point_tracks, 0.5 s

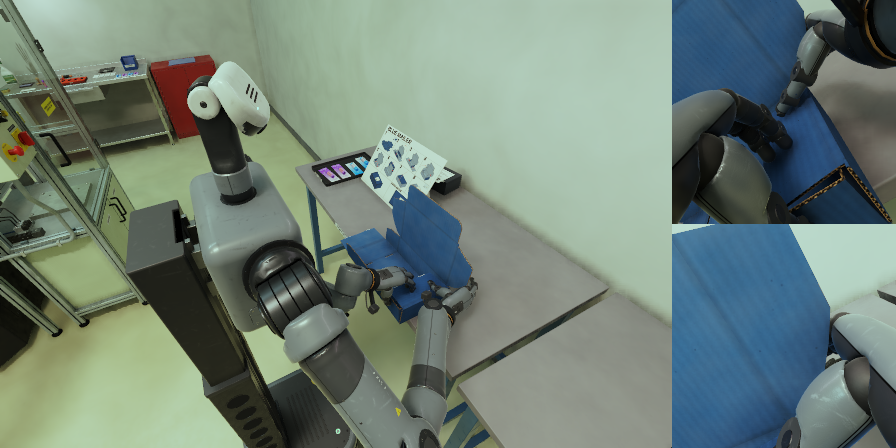R 350 174 948, 2 -36 93, 97 -20 -10, 96, tips 16 -8 122, 29 105 124, 6 107 125, -18 107 121. L 194 216 939, 32 63 71, -83 55 -11, 64, tips 17 -6 124, 27 -86 125, 6 -85 125, -16 -86 121. Base. Camera 1737, -5 -76 -64
0: (462.2, 302.5, 0.836)
1: (429.1, 282.6, 0.954)
2: (466.9, 275.7, 0.942)
3: (0.016, -0.008, 0.122)
4: (0.029, 0.105, 0.124)
5: (0.006, 0.107, 0.125)
6: (-0.018, 0.107, 0.121)
10: (390.7, 273.3, 0.854)
11: (387.2, 301.1, 0.934)
12: (409.1, 285.4, 0.944)
13: (0.017, -0.006, 0.124)
14: (0.027, -0.086, 0.125)
15: (0.006, -0.085, 0.125)
16: (-0.016, -0.086, 0.121)
base: (0.000, 0.000, 0.000)

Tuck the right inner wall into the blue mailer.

0: (462.0, 302.4, 0.837)
1: (429.1, 282.5, 0.955)
2: (466.8, 275.6, 0.943)
3: (0.017, -0.012, 0.122)
4: (0.029, 0.107, 0.124)
10: (390.7, 273.3, 0.857)
11: (392.5, 297.1, 0.940)
12: (403.5, 289.3, 0.944)
13: (0.018, -0.034, 0.120)
14: (0.026, -0.067, 0.124)
15: (0.006, -0.071, 0.124)
16: (-0.015, -0.077, 0.121)
